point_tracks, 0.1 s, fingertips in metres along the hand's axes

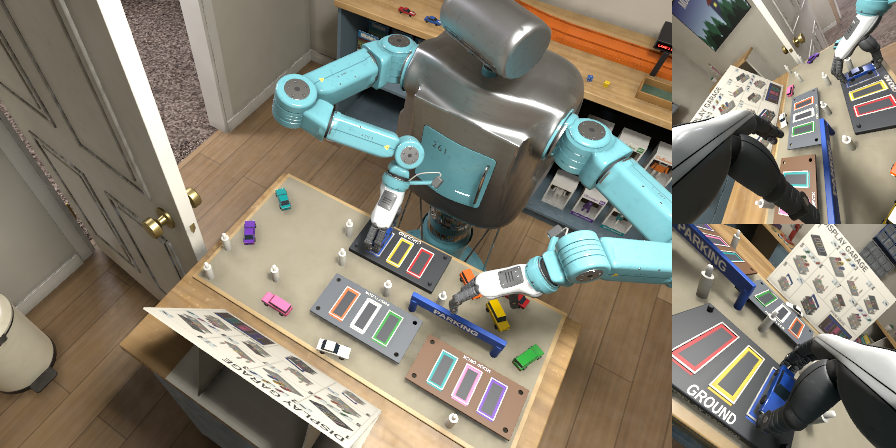R 116 30 1216, -2 59 81, -54 67 -51, 68, tips 15 5 125, 21 88 125, 4 89 125. L 289 156 961, -2 59 81, 100 0 2, 96, tips 15 12 123, 21 -106 124, 4 -106 125. Base. Camera 1910, 2 -59 -81
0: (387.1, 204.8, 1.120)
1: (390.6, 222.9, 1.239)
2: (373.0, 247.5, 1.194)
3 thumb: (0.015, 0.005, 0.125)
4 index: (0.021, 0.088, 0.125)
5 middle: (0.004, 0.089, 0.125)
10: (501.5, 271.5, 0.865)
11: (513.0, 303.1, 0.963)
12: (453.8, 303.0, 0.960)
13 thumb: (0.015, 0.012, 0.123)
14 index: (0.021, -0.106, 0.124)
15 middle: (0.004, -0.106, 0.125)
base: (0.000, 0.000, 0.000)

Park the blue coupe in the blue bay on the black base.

0: (387.0, 205.3, 1.121)
1: (389.2, 225.3, 1.237)
2: (374.6, 245.7, 1.200)
3 thumb: (0.015, 0.013, 0.125)
4 index: (0.021, 0.083, 0.125)
5 middle: (0.004, 0.086, 0.125)
10: (501.6, 271.2, 0.864)
11: (513.1, 302.9, 0.962)
12: (453.9, 302.8, 0.960)
